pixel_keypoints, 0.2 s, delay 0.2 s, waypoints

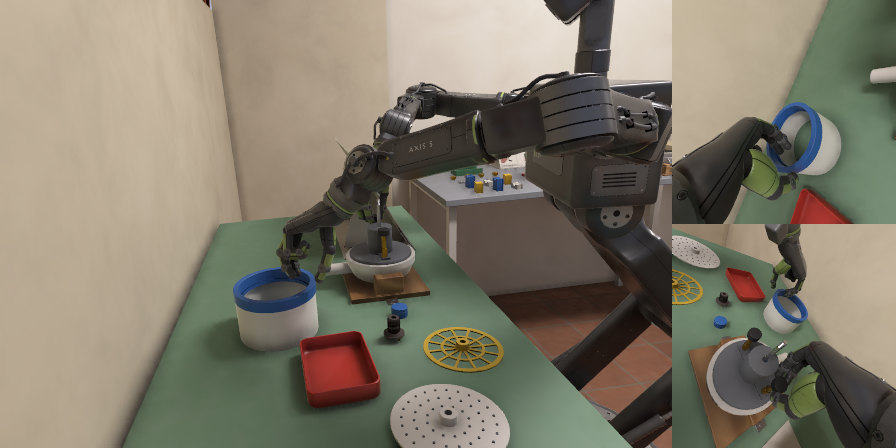R 88 -18 1056, 7 95 30, -75 25 -61, 16, tips 17 29 124, 24 62 125, 6 59 124, -10 43 56, -22 42 51. L -52 88 810, -10 99 12, 90 14 -42, 34, tips 15 -22 124, 24 -71 125, 7 -72 125, -10 -40 66, -21 -39 60. Base. Camera 457, -7 -95 -31

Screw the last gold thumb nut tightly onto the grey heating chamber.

R535411502542487491532488513t500522493i498490497m500494498r500500500l501499501 L476472501484576500456567502t501500500i500499500m500499500r500499499l500500500 B501500500
